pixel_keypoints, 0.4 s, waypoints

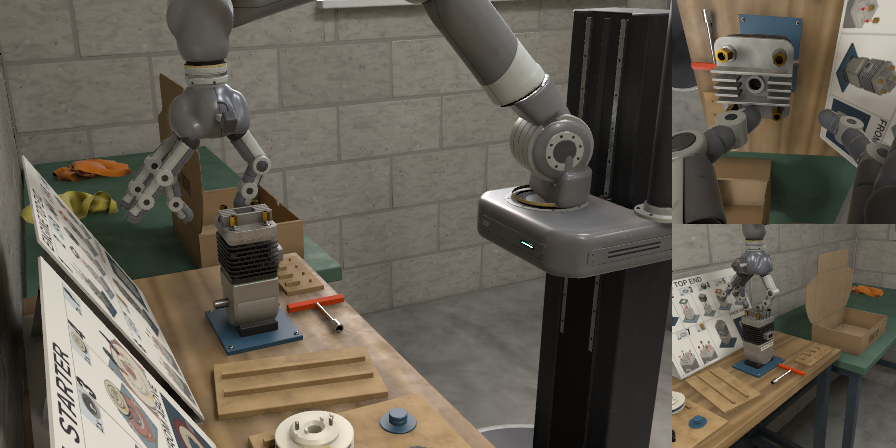R -176 -31 1070, 3 94 33, -92 16 -36, 61, tips 0 -36 173, 30 124 158, 0 48 178, -30 124 157. Base. Camera 1364, -2 -94 -33

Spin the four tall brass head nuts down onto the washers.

R379350502422462506349476496t500468501i500501499m500500500r500500500 B500500500
